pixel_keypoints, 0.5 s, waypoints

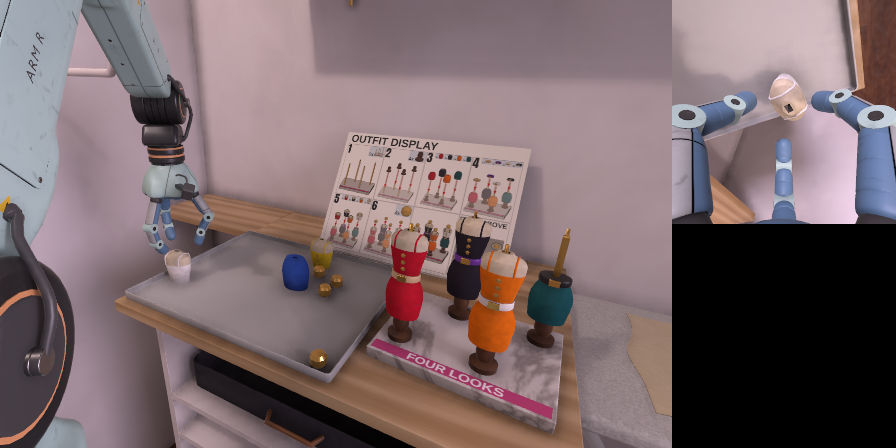R -305 29 723, -3 94 35, -98 4 -18, 58, tips 0 -37 146, 32 19 147, -32 18 147. Base. Camera 385, 3 -93 -36

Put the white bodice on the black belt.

R337458520363544519326546522t500503500i495497499m505497499 B500500500
